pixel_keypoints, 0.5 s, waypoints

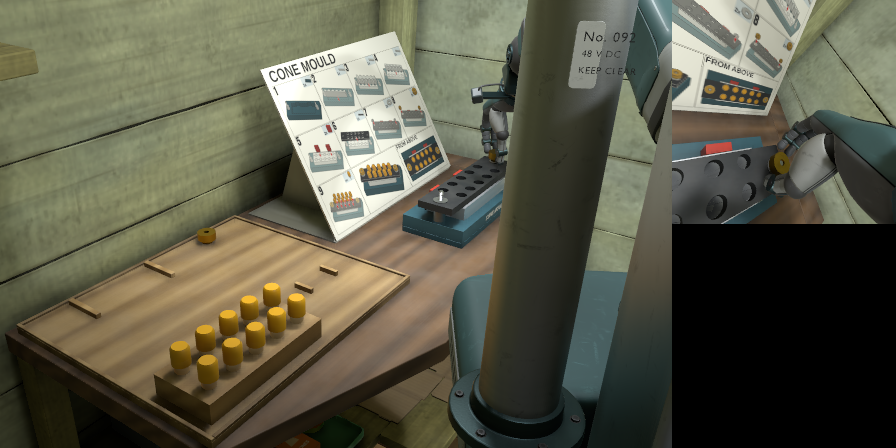R 297 -134 1255, 5 89 46, -7 -45 89, 41, tips 15 19 124, 21 75 125, 4 75 125. Base. Camera 515, 1 -90 -44

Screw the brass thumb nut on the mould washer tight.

R643312486667400502645386497t500500500i500500500m500501500 B500500500
